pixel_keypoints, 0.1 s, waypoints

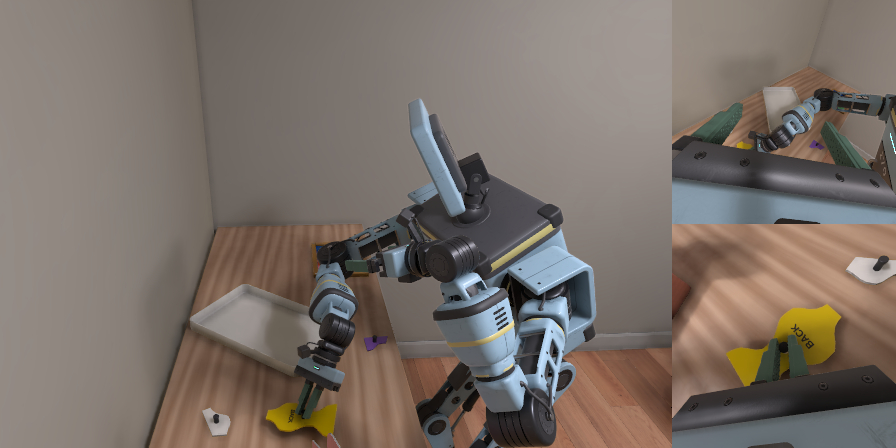R -78 452 1256, -39 90 -19, -83 -25 51, 13. L 77 70 1072, -61 5 79, 77 -21 60, 110. Base. Camera 980, 1 -91 -41

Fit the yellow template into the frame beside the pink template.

R486698494471772497464766492 L578549500 B500500500
